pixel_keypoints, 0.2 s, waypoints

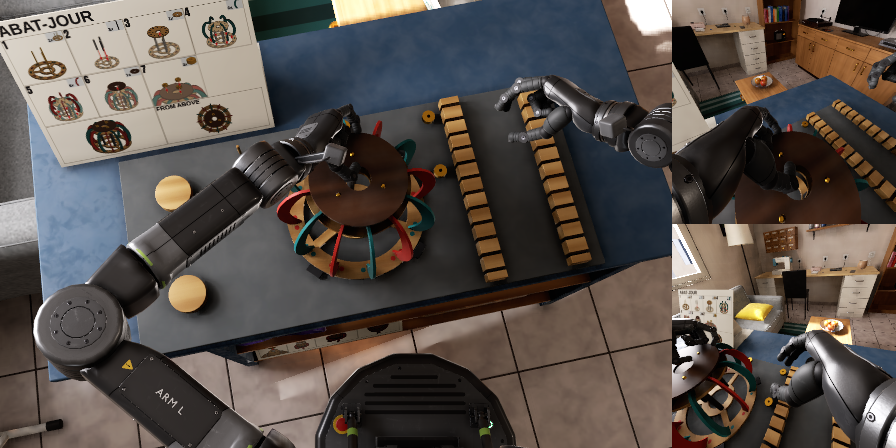R 276 -163 1006, -69 29 67, -25 -96 16, 36, tips 14 21 124, 24 72 126, 6 72 125, -10 40 66, -22 39 60. L 38 -120 1038, 61 25 76, -5 96 -28, 32, tips 16 -15 110, 15 -80 111, 6 -45 63, -10 -43 56, -22 -42 50. Base. Camera 1165, -1 -27 -96

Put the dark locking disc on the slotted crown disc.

R744295500678371500668318500t500500500r500500500l500500500 L475351504521406505523373501t500495499i501506499r500500500l501501501 B500500500
